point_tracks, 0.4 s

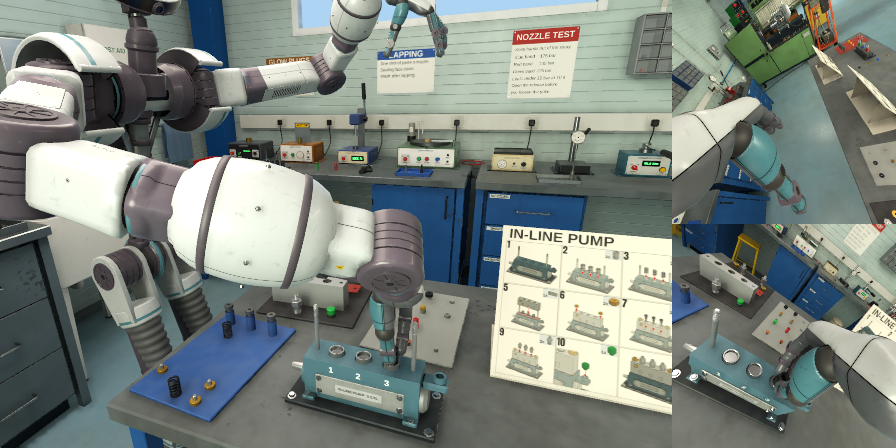R 95 208 676, 3 95 31, 36 -30 88, 11, tips 22 41 153, 33 73 154, 9 72 154. L 213 -475 1098, 2 95 32, -99 -1 10, 119, tips 21 14 152, 30 -130 154, 6 -130 154. Base. Camera 540, -3 -95 -32
0: (392.8, 282.3, 0.638)
1: (389.1, 352.0, 0.662)
2: (393.6, 341.4, 0.690)
3: (0.022, 0.041, 0.153)
4: (0.033, 0.073, 0.154)
5: (0.009, 0.072, 0.154)
10: (414.8, 0.2, 1.059)
11: (387.4, 50.3, 1.105)
12: (438.9, 48.7, 1.090)
13: (0.021, 0.014, 0.152)
14: (0.030, -0.130, 0.154)
15: (0.006, -0.130, 0.154)
base: (0.000, 0.000, 0.000)

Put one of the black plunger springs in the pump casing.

0: (392.8, 282.3, 0.639)
1: (389.0, 352.4, 0.661)
2: (393.7, 341.0, 0.691)
3: (0.022, 0.039, 0.153)
4: (0.034, 0.074, 0.154)
5: (0.009, 0.073, 0.154)
10: (415.0, 0.2, 1.059)
11: (387.5, 50.3, 1.105)
12: (439.0, 48.7, 1.090)
